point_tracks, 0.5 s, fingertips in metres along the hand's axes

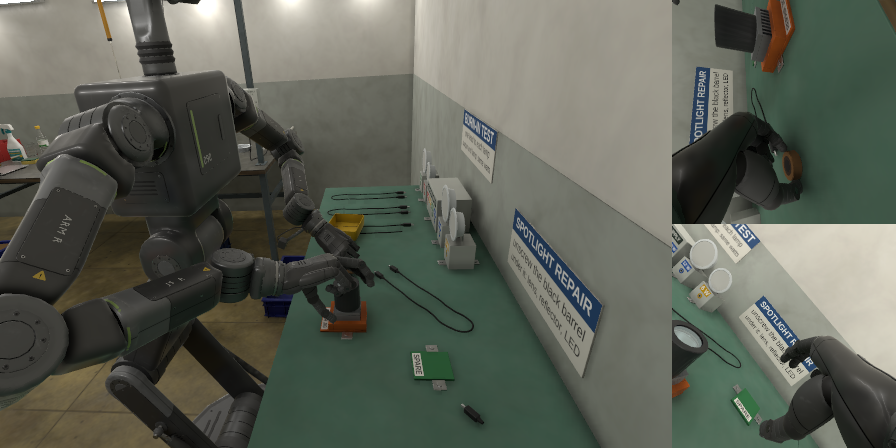R 24 138 712, 66 68 33, 70 -71 6, 80, tips 15 0 124, 24 94 125, 6 95 126, -10 40 66, -21 40 59. L 46 120 1091, 62 58 54, -40 -36 84, 26, tips 15 -18 124, 15 -75 126, 7 -44 75, -10 -40 66, -21 -39 59. Base. Camera 587, -6 -90 -42
0: (303.4, 255.5, 0.673)
1: (328.9, 316.6, 0.709)
2: (366.3, 277.8, 0.715)
3 thumb: (0.015, 0.000, 0.124)
4 index: (0.024, 0.094, 0.125)
5 middle: (0.006, 0.095, 0.126)
6 ring: (-0.010, 0.040, 0.066)
7 little: (-0.021, 0.040, 0.059)
10: (324.6, 241.9, 1.026)
11: (347.6, 261.4, 1.110)
12: (354.6, 268.8, 1.071)
13 thumb: (0.015, -0.018, 0.124)
14 index: (0.015, -0.075, 0.126)
15 middle: (0.007, -0.044, 0.075)
16 ring: (-0.010, -0.040, 0.066)
17 little: (-0.021, -0.039, 0.059)
base: (0.000, 0.000, 0.000)

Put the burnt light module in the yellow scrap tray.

0: (303.6, 255.6, 0.673)
1: (329.1, 316.7, 0.710)
2: (366.5, 277.9, 0.716)
3 thumb: (0.015, -0.001, 0.124)
5 middle: (0.006, 0.096, 0.126)
6 ring: (-0.010, 0.041, 0.066)
10: (324.5, 241.8, 1.026)
11: (348.9, 262.8, 1.102)
12: (353.0, 267.2, 1.079)
13 thumb: (0.015, -0.024, 0.124)
14 index: (0.016, -0.065, 0.125)
15 middle: (0.007, -0.043, 0.074)
17 little: (-0.021, -0.039, 0.058)
